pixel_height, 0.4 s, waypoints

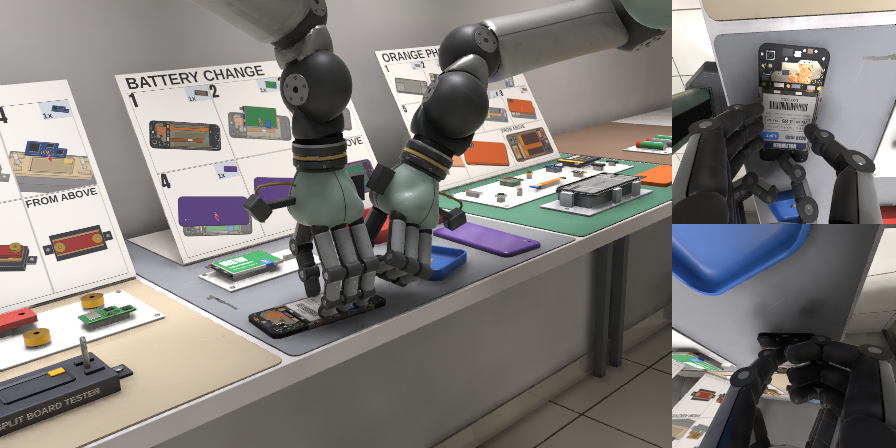R 15 294 784, -51 84 -17, 50 14 -85, 0, tips 0 0 144, 23 11 108, 0 11 108, -23 11 108. L -26 294 751, -1 100 0, -54 0 84, 46, tips 0 33 145, 23 -31 147, 0 -31 147, -23 -30 146. Camera 318, -2 27 96, 100 6 0

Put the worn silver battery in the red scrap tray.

R362284017500500499500t500495503i500500500m500501500r500500500 L326292022500500500480t500495500i500505500m500505500r500505500
